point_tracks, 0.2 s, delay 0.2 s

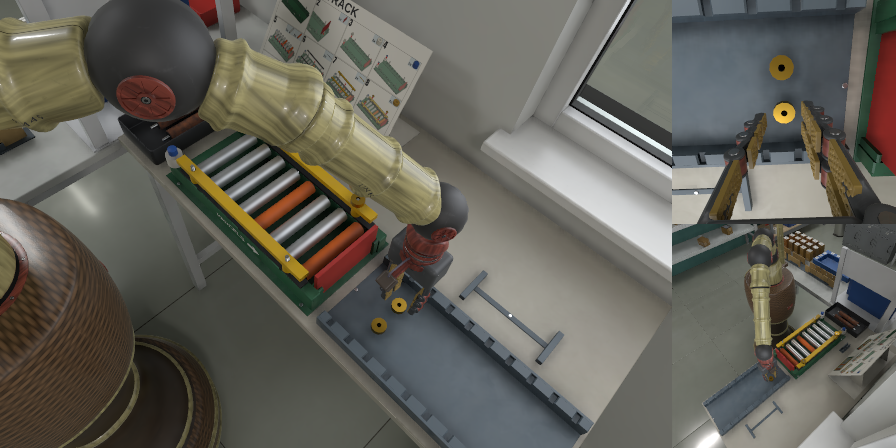R 125 135 920, -6 55 83, -70 -62 35, 42. Camera 1694, 6 -55 -84
0: (414.8, 264.5, 0.820)
1: (414.8, 306.7, 0.909)
2: (389.7, 284.4, 0.931)

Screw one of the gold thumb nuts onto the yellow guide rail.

0: (412.6, 270.1, 0.838)
1: (412.9, 311.0, 0.927)
2: (388.3, 289.0, 0.949)
